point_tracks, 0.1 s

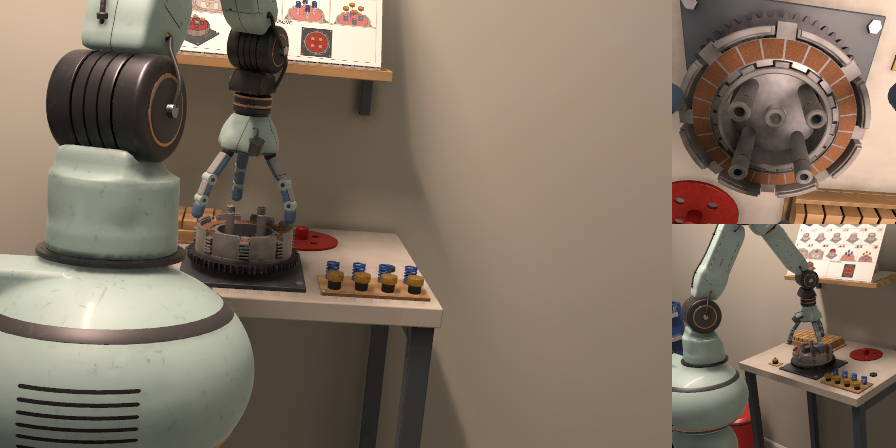R -149 -28 1437, -12 96 25, -94 -19 27, 142, tips 0 -81 146, 72 42 146, -71 41 146. Base. Camera 431, 9 -97 -24
0: (248.7, 131.0, 1.407)
1: (288.7, 214.8, 1.415)
2: (195.4, 196.0, 1.459)
3: (0.000, -0.081, 0.146)
4: (0.072, 0.042, 0.146)
5: (-0.071, 0.041, 0.146)
base: (0.000, 0.000, 0.000)

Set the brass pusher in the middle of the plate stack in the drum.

0: (245.1, 122.0, 1.400)
1: (280.4, 206.3, 1.404)
2: (196.8, 187.8, 1.456)
3: (0.000, -0.073, 0.146)
4: (0.063, 0.037, 0.147)
5: (-0.061, 0.035, 0.147)
